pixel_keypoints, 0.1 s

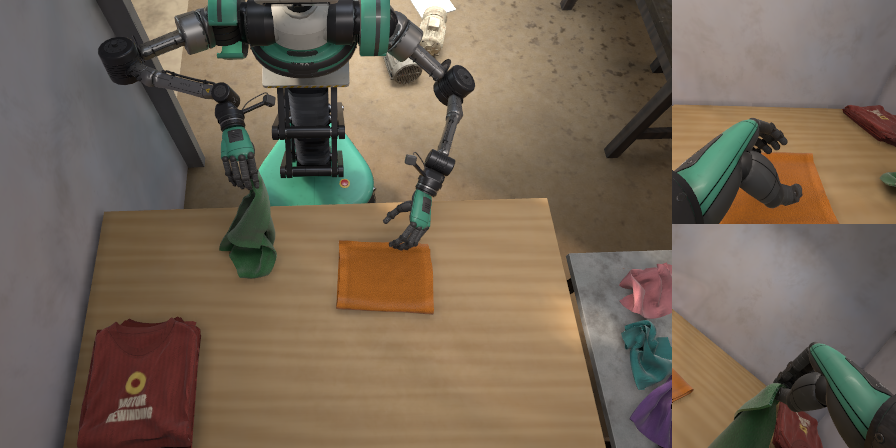R -202 -101 1175, 16 88 45, 21 41 -89, 0, tips 14 37 125, 22 51 126, 3 50 126, -13 47 122, -28 49 110. L 147 21 1289, -68 52 52, -19 -81 56, 62, tips 15 -8 124, 21 -85 125, 4 -85 125, -13 -86 121, -28 -88 109. Base. Camera 2176, 0 -40 -92

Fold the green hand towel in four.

R410361492421430492421434492t502519493i499489496m501495498r500501500l500500500 L588475500t500500500i500500500m500500500r500500500l500500500 B500500500
